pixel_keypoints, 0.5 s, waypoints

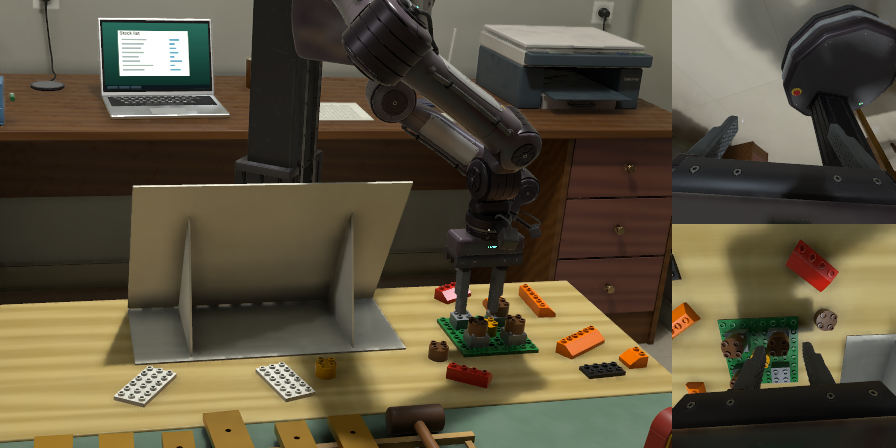R 222 126 1604, -7 94 34, -95 3 -30, 44. L 281 80 2249, -56 78 28, -16 23 -96, 110. Base. Camera 1472, 6 -94 -34

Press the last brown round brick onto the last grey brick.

R615526478625629485588640474 L658489500 B500500500
